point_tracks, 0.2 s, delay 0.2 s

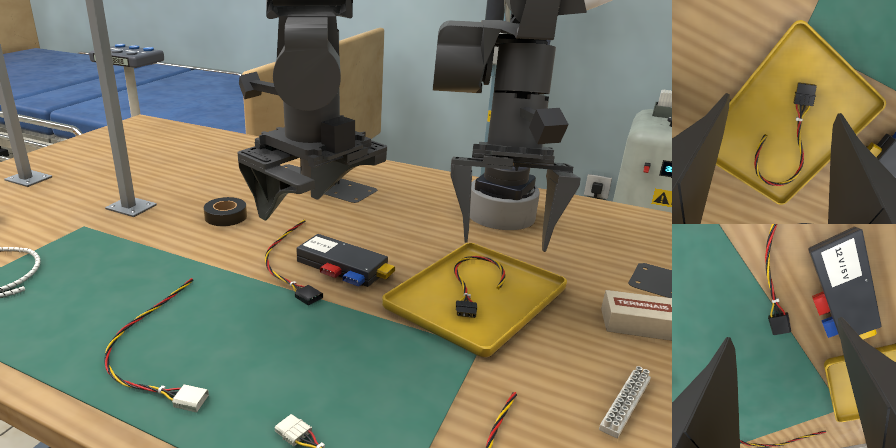R -53 -28 692, 1 89 46, 73 -32 61, 75. L 175 12 618, -7 98 19, -97 -11 21, 75. Camera 393, 0 -89 -45
0: (283.3, 96.0, 0.636)
1: (255.4, 211.3, 0.663)
2: (319.2, 186.6, 0.720)
10: (520.0, 116.3, 0.595)
11: (458.1, 229.0, 0.628)
12: (553.2, 239.7, 0.608)

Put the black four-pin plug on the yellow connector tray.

0: (283.3, 96.0, 0.636)
1: (255.4, 211.3, 0.663)
2: (319.2, 186.7, 0.720)
10: (529.9, 110.1, 0.586)
11: (466.9, 225.0, 0.619)
12: (563.8, 235.4, 0.599)
